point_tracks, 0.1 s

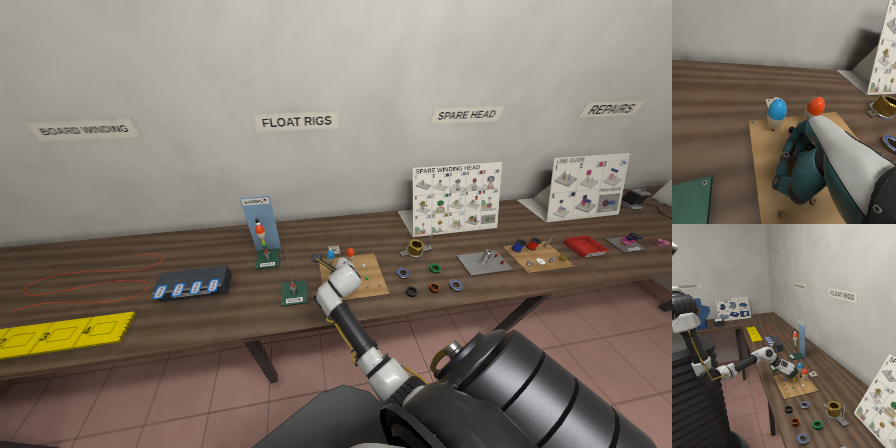R -12 193 830, -37 57 74, 44 -59 68, 5, tips 17 32 106, 18 61 108, 6 43 74, -10 40 66, -21 39 59. Base. Head -34 40. Camera 708, 1 -75 -66
0: (344.9, 260.6, 0.742)
1: (330.4, 277.5, 0.822)
2: (333.3, 272.5, 0.838)
3: (0.017, 0.032, 0.106)
4: (0.018, 0.061, 0.108)
5: (0.006, 0.043, 0.074)
6: (-0.010, 0.040, 0.066)
7: (-0.021, 0.039, 0.059)
base: (0.000, 0.000, 0.000)
head: (-0.593, 0.703)

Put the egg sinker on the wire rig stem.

0: (344.9, 260.6, 0.742)
1: (330.5, 277.4, 0.822)
2: (333.3, 272.7, 0.838)
3: (0.018, 0.033, 0.105)
4: (0.019, 0.056, 0.107)
5: (0.006, 0.043, 0.072)
6: (-0.010, 0.040, 0.064)
